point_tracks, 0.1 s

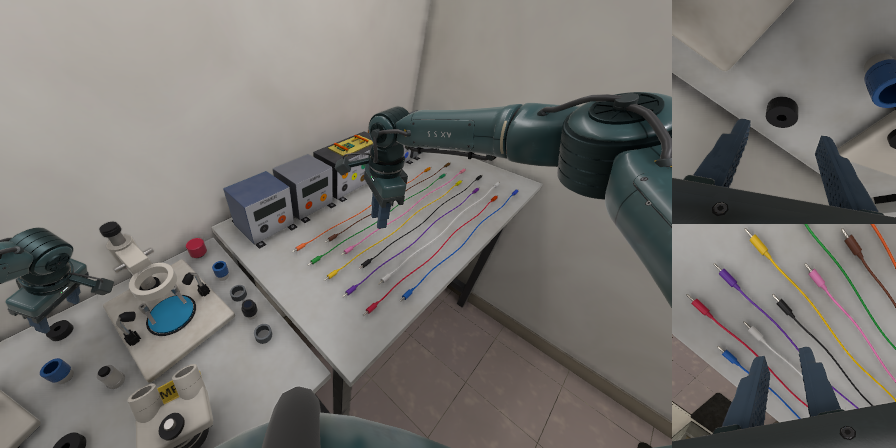R 97 -14 642, 0 75 66, -24 -64 73, 28. L -574 183 587, -45 66 60, -14 61 -78, 60. Base. Camera 1371, 0 -76 -65
0: (384.0, 170.3, 0.563)
1: (381.8, 223.5, 0.624)
2: (374.5, 210.4, 0.659)
10: (48.2, 279.8, 0.515)
11: (38.9, 328.6, 0.556)
12: (73.8, 295.8, 0.618)
base: (0.000, 0.000, 0.000)

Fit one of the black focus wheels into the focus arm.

0: (384.0, 170.3, 0.562)
1: (381.8, 223.6, 0.624)
2: (374.5, 210.4, 0.659)
10: (52.0, 287.8, 0.534)
11: (40.9, 334.2, 0.573)
12: (71.1, 300.6, 0.634)
